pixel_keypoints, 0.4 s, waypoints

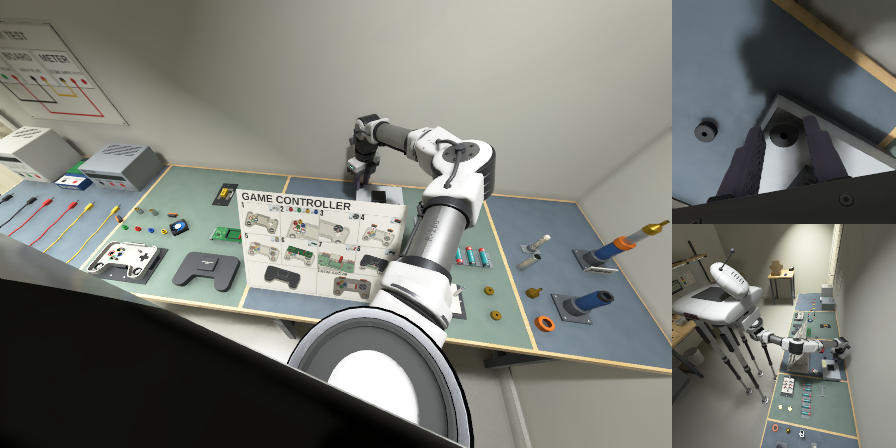R 95 -150 838, 0 60 80, 78 -50 37, 36. Base. Head 21 54. Camera 659, 0 -59 -80

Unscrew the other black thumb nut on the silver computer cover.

R527400501521442507527436496 B499500500
